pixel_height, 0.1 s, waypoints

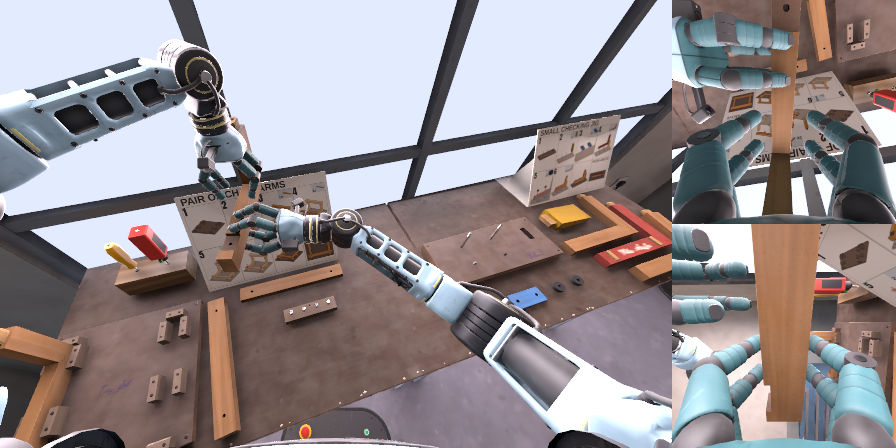R -199 393 325, -100 -1 -2, -1 100 0, 38, tips 19 -26 130, 19 28 131, -19 27 131, -19 -27 131. L -210 338 397, 0 100 -1, -100 0 -7, 46, tips 19 31 131, 19 -31 131, -19 -31 131, -19 31 131. Base. Head 0 49. Camera 706, 0 75 66, 100 0 0

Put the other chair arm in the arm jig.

R241229314500500499486t500532485i500452471m500453472r500547471 L238189362501500500501t500501500i500499500m500499500r500501500 B500500500 E501500
